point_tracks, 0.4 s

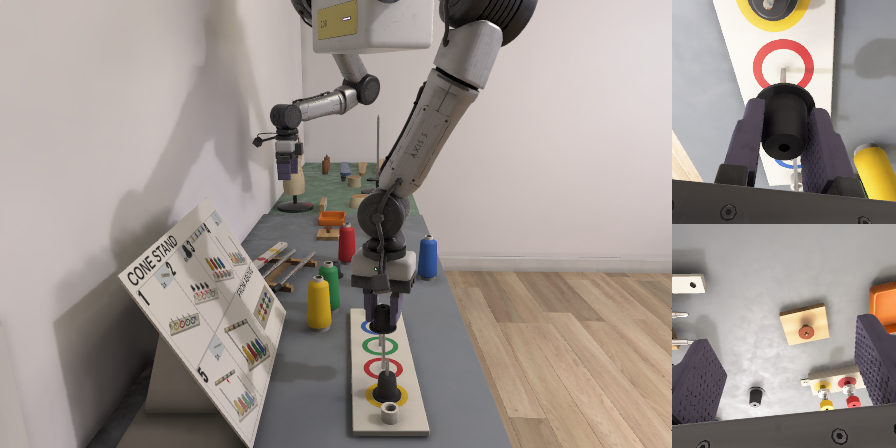R -149 -159 1545, 1 96 29, 14 -28 95, 94. L 78 146 820, 2 96 29, -95 -8 31, 29. Base. Camera 497, -1 -96 -29
0: (285.7, 133.0, 1.511)
1: (283.0, 175.5, 1.491)
2: (291.3, 168.6, 1.599)
10: (383.2, 242.6, 0.786)
11: (367.9, 309.3, 0.828)
12: (397.0, 313.2, 0.812)
base: (0.000, 0.000, 0.000)

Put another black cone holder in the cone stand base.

0: (285.6, 133.0, 1.511)
1: (283.0, 175.5, 1.491)
2: (291.2, 168.6, 1.599)
10: (383.8, 257.5, 0.802)
11: (370.6, 322.4, 0.843)
12: (395.6, 326.1, 0.829)
